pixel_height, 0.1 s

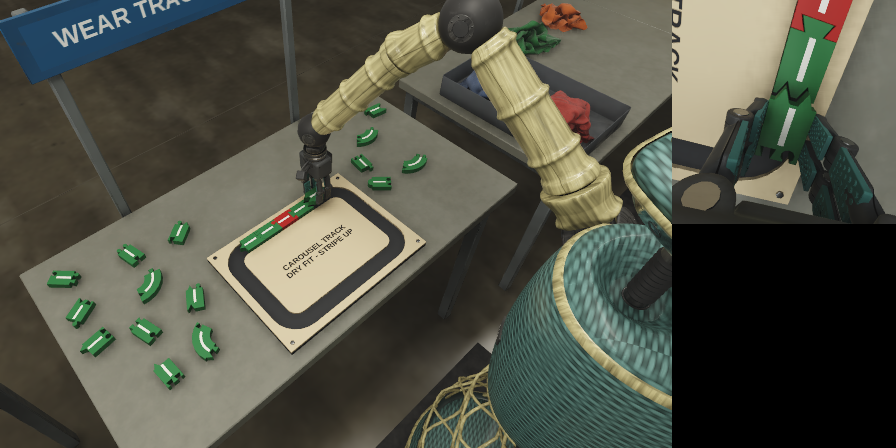R -55 1031 961, 0 100 0, -67 0 74, 43. Base. Camera 1090, 0 78 63, 100 0 0

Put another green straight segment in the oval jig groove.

R316191055500500500491 B500500500
